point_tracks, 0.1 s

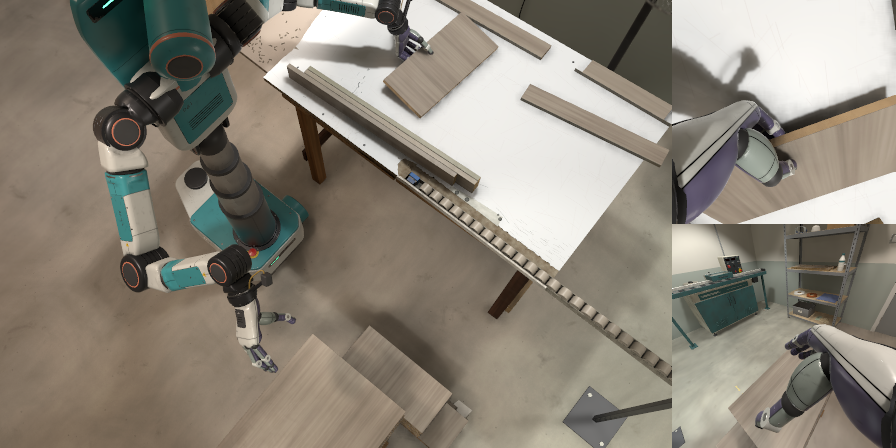R -122 270 1332, 67 46 58, -33 89 -33, 93, tips 15 -10 122, 21 103 119, 4 105 123, -13 106 119, -28 102 98. L 292 -551 1912, 85 47 22, 31 -12 -94, 18, tips 11 -28 123, 21 -61 122, 3 -61 123, -12 -62 120, -27 -66 108. Camera 2439, -7 -37 -92
0: (239.7, 323.7, 1.262)
1: (289.4, 319.6, 1.350)
2: (271.4, 367.6, 1.313)
3: (0.015, -0.010, 0.122)
4: (0.021, 0.103, 0.119)
5: (0.004, 0.105, 0.123)
6: (-0.013, 0.106, 0.119)
7: (-0.028, 0.102, 0.098)
10: (394.7, 31.7, 1.886)
11: (428.4, 49.6, 1.894)
12: (423.0, 54.3, 1.930)
13: (0.011, -0.028, 0.123)
14: (0.021, -0.061, 0.122)
15: (0.003, -0.061, 0.123)
16: (-0.012, -0.062, 0.120)
17: (-0.027, -0.066, 0.108)

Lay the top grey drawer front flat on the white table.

0: (239.7, 323.8, 1.262)
1: (289.4, 319.7, 1.350)
2: (271.4, 367.8, 1.313)
6: (-0.013, 0.105, 0.119)
7: (-0.028, 0.101, 0.098)
10: (395.5, 30.8, 1.881)
11: (427.6, 50.4, 1.900)
12: (423.7, 53.5, 1.924)
13: (0.013, -0.033, 0.121)
14: (0.022, -0.063, 0.122)
15: (0.002, -0.063, 0.124)
16: (-0.012, -0.065, 0.120)
17: (-0.027, -0.064, 0.107)
